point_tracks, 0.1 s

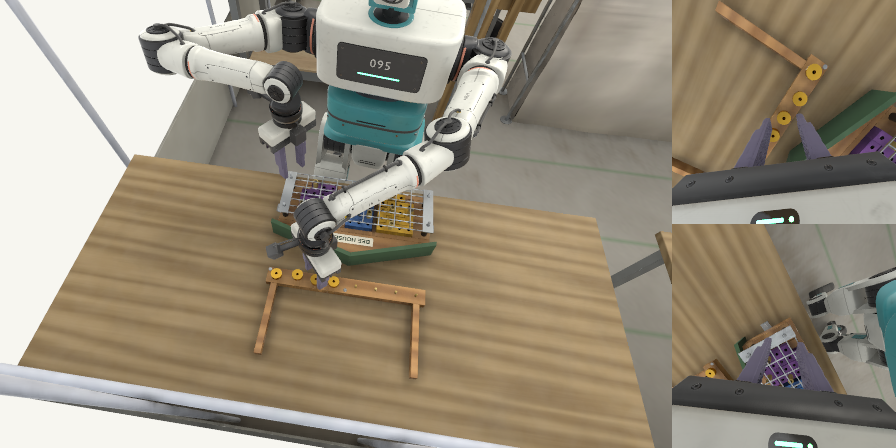R -113 -147 928, -4 50 87, 71 -59 37, 46. L -48 122 870, -4 50 86, -53 -74 41, 46. Base. Camera 878, 4 -50 -87
0: (287.7, 132.5, 0.825)
1: (281.4, 172.8, 0.916)
2: (300.7, 159.2, 0.941)
10: (314.7, 251.9, 0.766)
11: (308.3, 262.7, 0.883)
12: (322.2, 284.6, 0.856)
base: (0.000, 0.000, 0.000)

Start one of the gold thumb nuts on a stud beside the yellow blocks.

0: (287.7, 132.5, 0.825)
1: (281.3, 172.8, 0.916)
2: (300.7, 159.3, 0.941)
10: (314.2, 255.0, 0.779)
11: (308.4, 265.7, 0.896)
12: (321.4, 286.3, 0.870)
